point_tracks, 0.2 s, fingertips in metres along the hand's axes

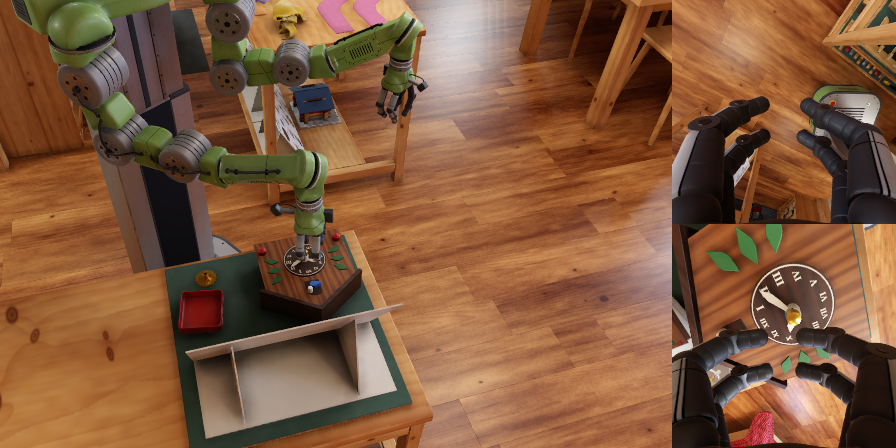R -57 61 1536, 2 70 71, 13 -71 69, 23, tips 18 -21 130, 18 18 130, -18 18 130, -18 -19 129. L 165 -313 1795, -3 69 72, -68 52 -53, 29, tips 18 23 146, 18 -22 147, -18 -22 147, -18 22 147. Base. Camera 1277, 3 -69 -72
0: (309.0, 212.9, 1.450)
1: (310.0, 255.1, 1.521)
2: (312.8, 242.0, 1.551)
3 thumb: (0.018, -0.021, 0.130)
4 index: (0.018, 0.018, 0.130)
5 middle: (-0.018, 0.018, 0.130)
6 ring: (-0.018, -0.019, 0.129)
10: (398.1, 74.7, 1.709)
11: (388.2, 115.2, 1.783)
12: (399.1, 107.9, 1.808)
13 thumb: (0.018, 0.023, 0.146)
14 index: (0.018, -0.022, 0.147)
15 middle: (-0.018, -0.022, 0.147)
16 ring: (-0.018, 0.022, 0.147)
base: (0.000, 0.000, 0.000)

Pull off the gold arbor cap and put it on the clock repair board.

0: (308.9, 212.7, 1.450)
1: (309.9, 255.2, 1.521)
2: (312.7, 241.7, 1.551)
3 thumb: (0.018, -0.020, 0.130)
4 index: (0.018, 0.020, 0.131)
5 middle: (-0.018, 0.020, 0.131)
6 ring: (-0.018, -0.021, 0.131)
10: (398.0, 74.7, 1.709)
11: (388.1, 115.3, 1.782)
12: (399.2, 107.8, 1.808)
13 thumb: (0.018, 0.022, 0.146)
14 index: (0.018, -0.023, 0.147)
15 middle: (-0.018, -0.023, 0.147)
16 ring: (-0.018, 0.023, 0.147)
